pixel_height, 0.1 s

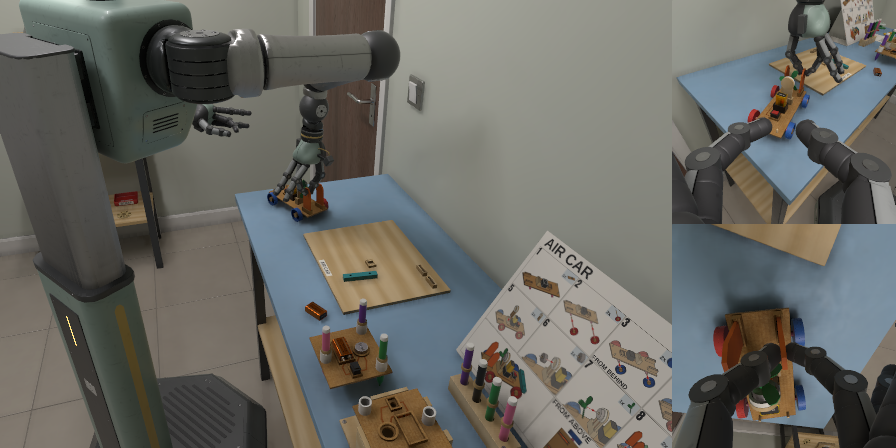R -65 639 1242, -7 100 -5, -75 -9 -65, 0, tips 0 -10 145, 23 91 138, 0 8 147, -23 91 139. L -309 544 1433, 86 26 -45, -46 0 -89, 19, tips 0 19 145, 23 -103 129, 0 -18 147, -23 -103 129. Base. Camera 743, 1 52 86, 100 -2 0

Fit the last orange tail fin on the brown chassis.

R307189102500500500499t500504498i500500500m500493497r500505496 L229130199500500500500t500499500i500500500m500501500r500500500 B500500500
